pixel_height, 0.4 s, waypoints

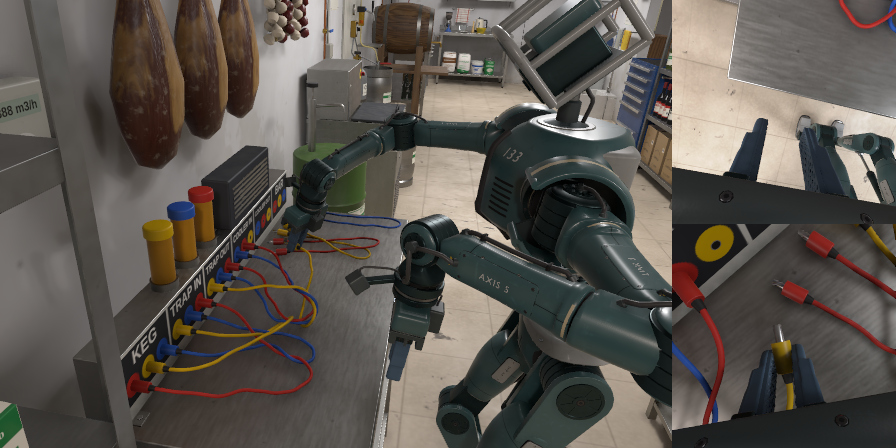R -85 582 1148, -27 94 21, 60 0 80, 16. L 103 505 615, -14 99 3, 18 0 98, 32. Base. Camera 647, 1 42 91, 100 -3 0

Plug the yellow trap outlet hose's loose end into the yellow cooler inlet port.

R283237072499453500484 L395362142 B500500500
